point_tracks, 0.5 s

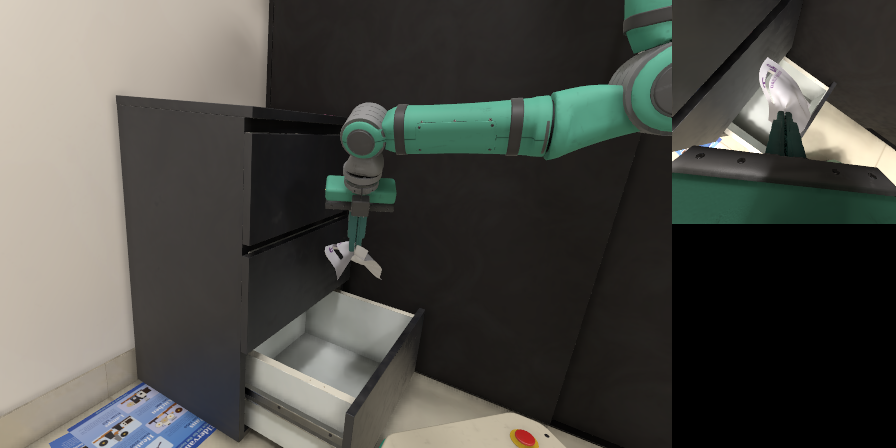R 41 44 780, -3 72 69, 100 5 -1, 2. Camera 746, 9 -96 -27
0: (358.3, 201.2, 0.697)
1: (349.0, 243.1, 0.780)
2: (358.9, 243.6, 0.780)

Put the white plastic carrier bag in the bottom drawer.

0: (353.9, 250.7, 0.754)
1: (344.1, 293.8, 0.814)
2: (352.9, 294.4, 0.814)
